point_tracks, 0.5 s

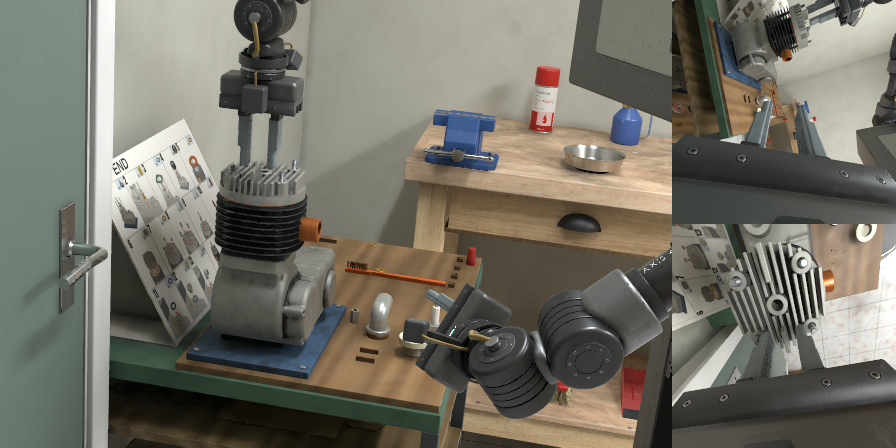R -112 -95 1619, -7 94 33, 97 14 -19, 29. L 112 108 1362, -35 -23 91, 53 -85 -1, 30. Base. Camera 1542, 8 -95 -31
0: (261.6, 75.4, 1.579)
1: (241.3, 155.0, 1.624)
2: (274.0, 159.3, 1.614)
10: (472.7, 344.2, 1.254)
11: (437.7, 294.6, 1.362)
12: (415.8, 329.2, 1.362)
base: (0.000, 0.000, 0.000)

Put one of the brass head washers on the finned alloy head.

0: (263.0, 42.2, 1.669)
1: (247.8, 117.2, 1.723)
2: (271.7, 123.8, 1.694)
10: (473.1, 343.5, 1.254)
11: (438.1, 294.0, 1.363)
12: (416.2, 328.6, 1.363)
